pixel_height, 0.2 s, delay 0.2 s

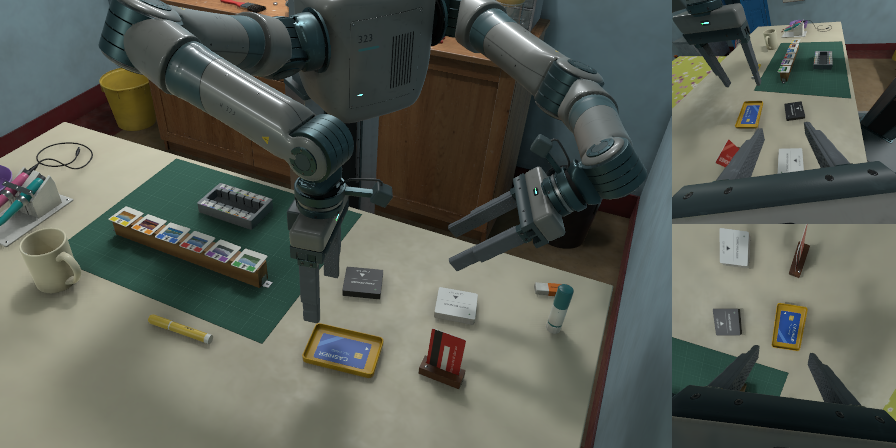R -24 663 666, 0 100 0, -29 0 -96, 90. L 199 640 749, -76 64 10, 14 0 99, 74. Camera 787, 0 62 78, 100 0 0

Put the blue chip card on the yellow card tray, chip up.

R320278146500500500500 L457244147500500500500
